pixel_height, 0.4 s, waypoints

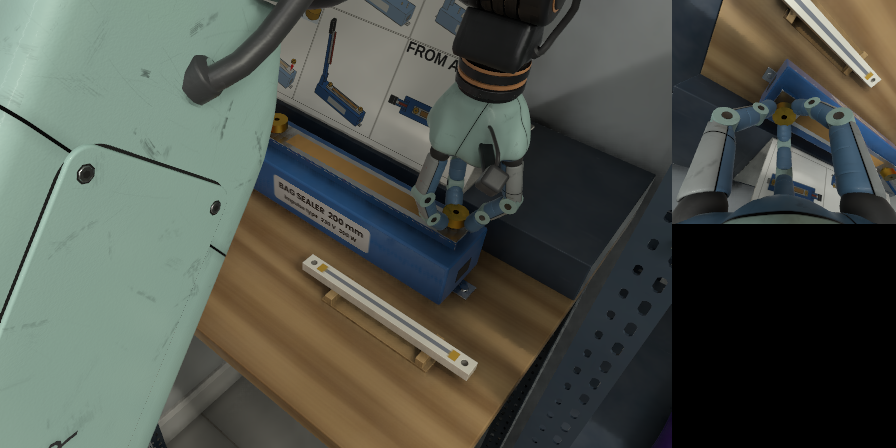R 143 414 448, -1 100 -1, -83 0 56, 22, tips 0 -19 147, 17 9 147, -17 10 146. Base. Camera 517, 3 70 72, 100 -4 0

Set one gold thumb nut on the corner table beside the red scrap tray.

R456210104500395500485t500511495i486493493m512491493 B500500500
